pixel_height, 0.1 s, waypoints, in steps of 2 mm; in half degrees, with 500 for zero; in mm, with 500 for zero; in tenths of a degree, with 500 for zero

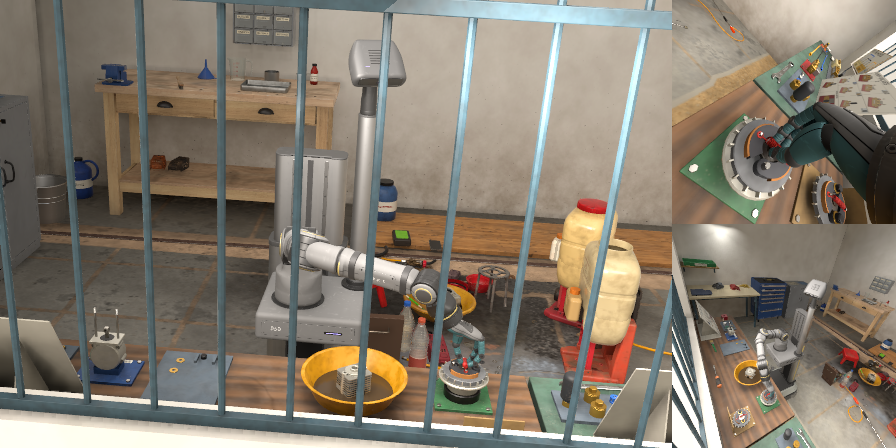R 349 897 1527, 0 100 1, 100 0 -6, 7, tips 13 29 105, 18 48 105, 3 48 105. Base. Camera 1796, 2 35 94, 100 -5 0

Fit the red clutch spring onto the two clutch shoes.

R465360449499500500493t502512496i499492497m500496498 B500500501
